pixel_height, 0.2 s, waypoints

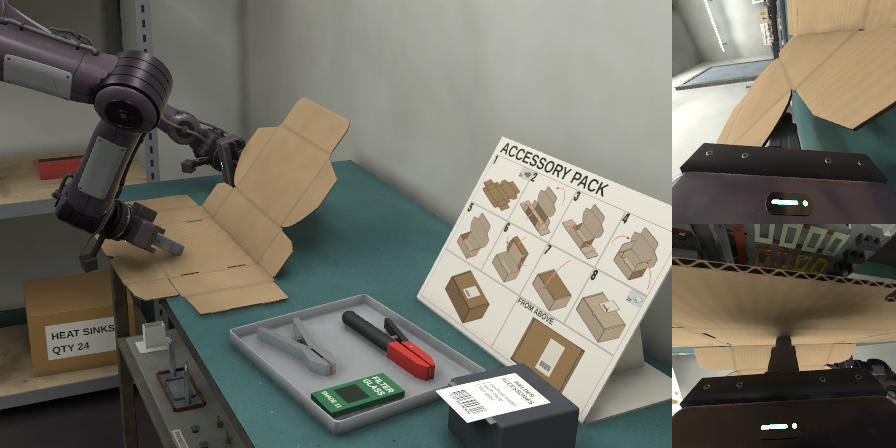R -287 642 1585, 64 57 51, -64 3 77, 0. L -156 583 1823, 55 9 -83, 12 98 18, 0. Base. Camera 660, 0 35 94, 100 -1 0

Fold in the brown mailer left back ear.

R174251010498499502500 L259184058504492513501 B500500500
